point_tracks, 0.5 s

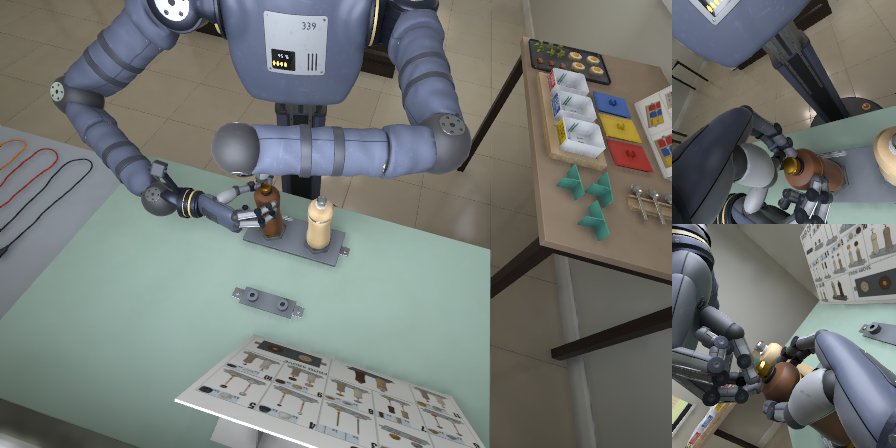R -153 -59 699, 86 -39 34, 51 74 -44, 48, tips 17 16 125, 25 78 126, 6 79 126, -10 43 56, -22 41 51. L -148 -86 674, -9 55 83, 9 84 -54, 0, tips 7 -53 117, 24 -51 123, 5 -58 126, -10 -43 57, -22 -41 51. Base. Camera 711, 9 -55 -83
0: (209.5, 216.8, 0.658)
1: (258.0, 185.0, 0.714)
2: (271.0, 207.0, 0.685)
3: (0.017, 0.016, 0.125)
4: (0.025, 0.078, 0.126)
5: (0.006, 0.079, 0.126)
6: (-0.010, 0.043, 0.056)
7: (-0.022, 0.041, 0.051)
10: (257.4, 137.7, 0.574)
11: (263.8, 185.5, 0.669)
12: (264.1, 178.1, 0.680)
13: (0.007, -0.053, 0.117)
14: (0.024, -0.051, 0.123)
15: (0.005, -0.058, 0.126)
16: (-0.010, -0.043, 0.057)
17: (-0.022, -0.041, 0.051)
base: (0.000, 0.000, 0.000)

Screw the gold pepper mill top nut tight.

0: (209.9, 216.3, 0.660)
1: (255.9, 180.7, 0.722)
2: (273.7, 210.7, 0.681)
3: (0.016, 0.000, 0.125)
4: (0.024, 0.094, 0.126)
5: (0.006, 0.094, 0.125)
6: (-0.010, 0.042, 0.059)
7: (-0.022, 0.040, 0.054)
10: (258.0, 138.9, 0.574)
11: (266.0, 194.9, 0.657)
12: (262.8, 171.8, 0.691)
13: (0.017, -0.011, 0.124)
14: (0.024, -0.071, 0.125)
15: (0.006, -0.071, 0.125)
16: (-0.010, -0.040, 0.066)
17: (-0.021, -0.039, 0.057)
